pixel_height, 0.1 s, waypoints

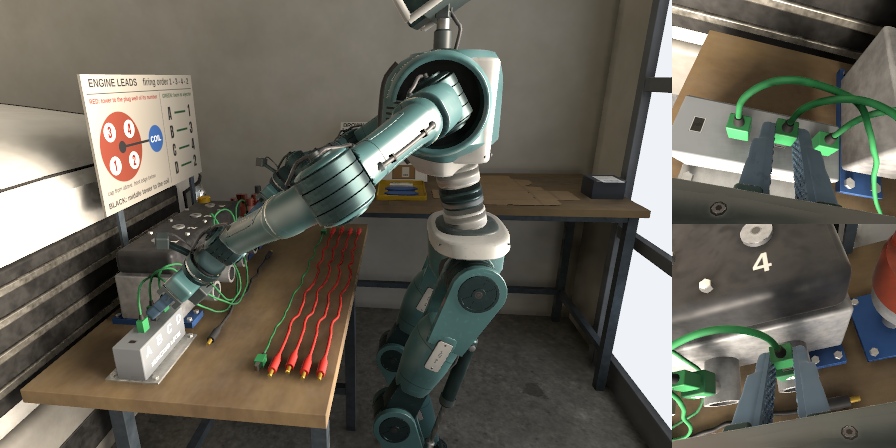R -250 366 1202, -70 70 9, 14 1 99, 17. L -354 415 762, -74 67 12, 15 -1 99, 17. Base. Camera 512, -1 31 95, 100 2 0

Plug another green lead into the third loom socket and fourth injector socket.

R250216141501499498483 L157309092500500499483 B500500500
